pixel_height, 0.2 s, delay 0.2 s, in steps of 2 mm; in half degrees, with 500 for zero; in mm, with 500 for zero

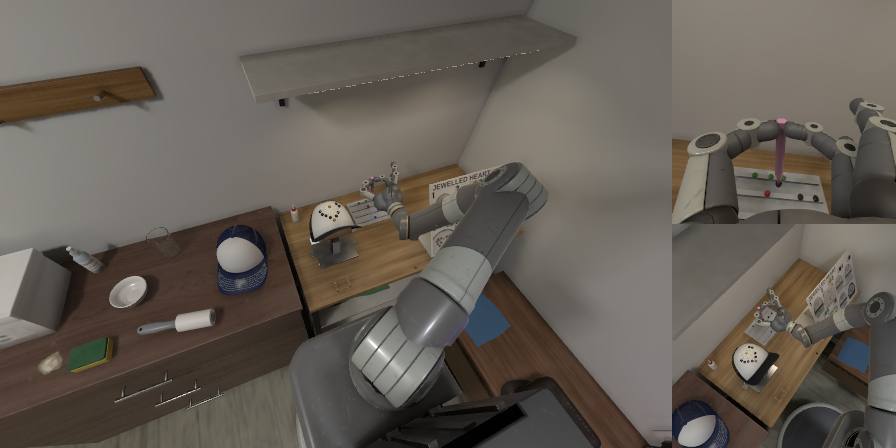R 151 760 803, -36 6 93, 92 -11 36, 3, tips 0 -17 158, 30 94 176, 0 9 161, -30 95 177. Camera 1713, 0 80 60, 100 0 0

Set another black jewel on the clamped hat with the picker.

R351173507492468462497t500507497m500486491
